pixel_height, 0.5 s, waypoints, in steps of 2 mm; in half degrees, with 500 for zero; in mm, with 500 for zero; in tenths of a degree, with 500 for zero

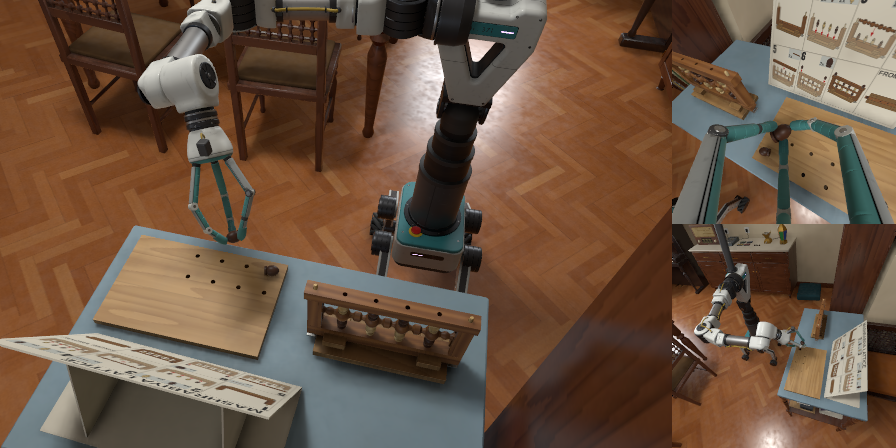R -160 783 604, 25 74 -62, -89 43 16, 22, tips 0 -18 199, 15 8 199, -15 8 199. Base. Camera 1758, 4 77 63, 100 -5 0

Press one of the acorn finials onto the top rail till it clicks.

R266243507445463533485t500506498i495496498m506495498 B500500500
